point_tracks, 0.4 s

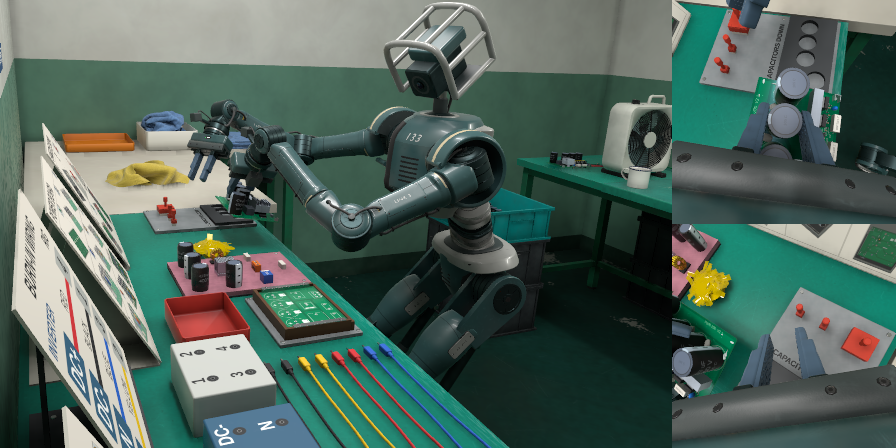R -371 -129 1745, -28 89 -36, -92 -15 37, 27. L -250 -87 1670, -46 53 71, 87 11 48, 34. Base. Camera 528, 5 -96 -28
0: (212.6, 137.2, 1.788)
1: (204.2, 175.9, 1.737)
2: (189.6, 173.8, 1.754)
10: (255.2, 161.0, 1.585)
11: (247.6, 190.6, 1.683)
12: (227.7, 187.7, 1.657)
base: (0.000, 0.000, 0.000)

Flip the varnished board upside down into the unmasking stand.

0: (226.5, 121.2, 1.786)
1: (226.3, 159.3, 1.733)
2: (209.4, 158.0, 1.738)
10: (262.1, 164.0, 1.602)
11: (240.8, 188.2, 1.687)
12: (233.7, 184.7, 1.678)
